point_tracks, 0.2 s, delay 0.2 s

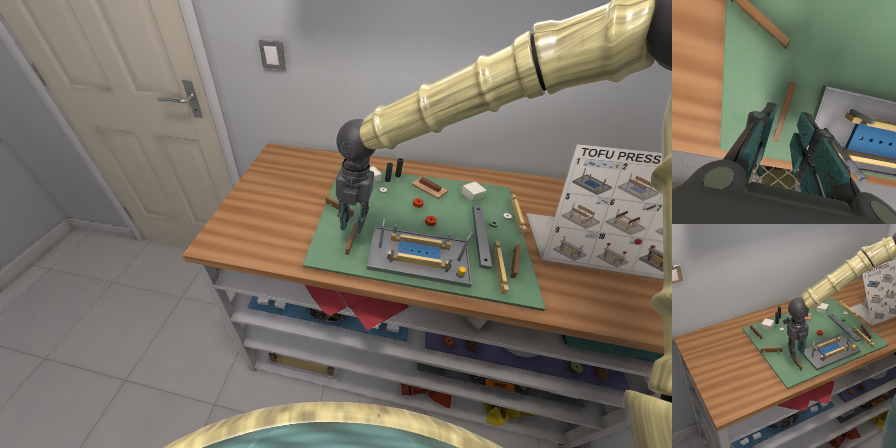R 45 -9 795, 0 72 70, 96 20 -21, 29. Base. Camera 641, 0 -72 -70
0: (353.9, 182.4, 0.712)
1: (343.0, 217.6, 0.801)
2: (361.2, 221.4, 0.790)
base: (0.000, 0.000, 0.000)

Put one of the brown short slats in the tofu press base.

0: (353.4, 188.7, 0.724)
1: (342.7, 222.4, 0.814)
2: (360.7, 226.1, 0.803)
